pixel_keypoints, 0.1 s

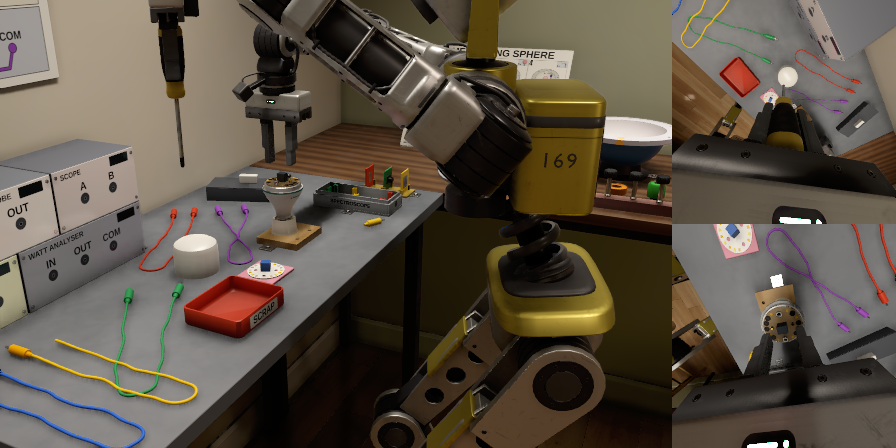R -102 -123 1251, 1 93 37, -90 -15 41, 34. L -247 -234 1032, 0 93 37, -22 -36 91, 31. Base. Camera 496, -1 -93 -36

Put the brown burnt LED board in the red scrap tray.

R442302499458402499432398499 L330146500337267486337270514 B500500500
